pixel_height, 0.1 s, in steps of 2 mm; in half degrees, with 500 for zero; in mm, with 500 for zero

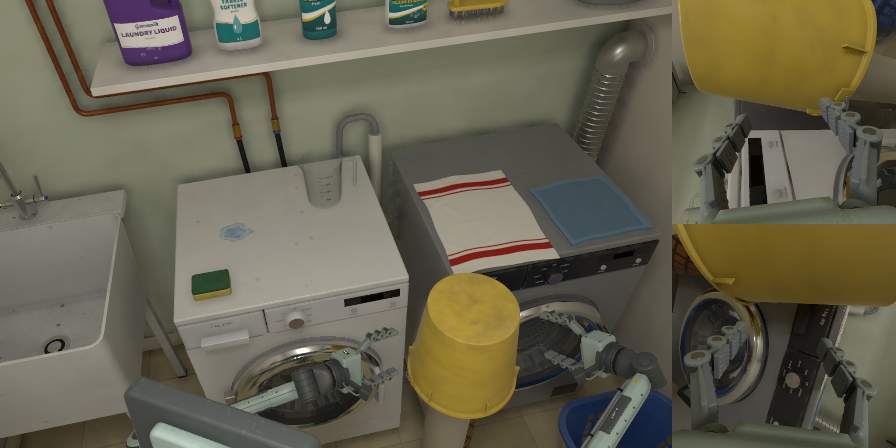R 450 1086 741, -49 50 72, -16 -86 49, 93. L 77 1102 718, 80 30 51, -2 87 -49, 93. Camera 1887, -4 68 73, 100 5 0

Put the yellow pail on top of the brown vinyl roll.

R562338414500500500523 L386354405500500500523
